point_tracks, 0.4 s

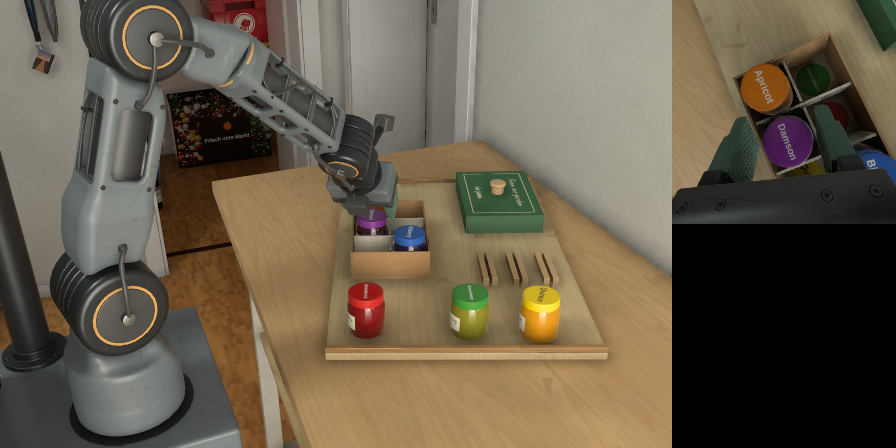R 59 -33 1181, 23 39 89, 95 10 -30, 56. Camera 613, -4 -89 -46
0: (355.8, 168.8, 1.074)
1: (348.9, 200.4, 1.192)
2: (394.2, 204.9, 1.170)

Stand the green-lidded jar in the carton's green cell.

0: (365.7, 161.2, 1.025)
1: (361.4, 194.2, 1.146)
2: (415.4, 202.6, 1.109)
